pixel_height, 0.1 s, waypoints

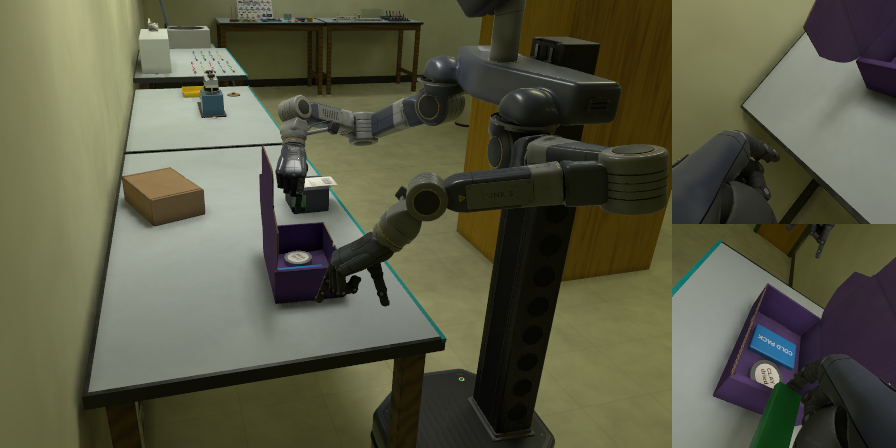R -84 554 1366, 0 100 1, 1 1 -100, 55, tips 15 0 124, 15 95 125, 7 45 63, -10 42 56, -22 41 51. L 40 540 873, 0 100 0, 100 0 -6, 71, tips 15 12 123, 15 -105 124, 7 -43 74, -10 -41 66, -21 -40 59. Base. Camera 677, 1 41 91, 100 -2 0

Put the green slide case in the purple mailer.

R303215123499547500485t500515500i501486502m500500500r500500500l501499501 L351297137500500500500t500500500i500501500m500500499r500500500l499500500 B500501499
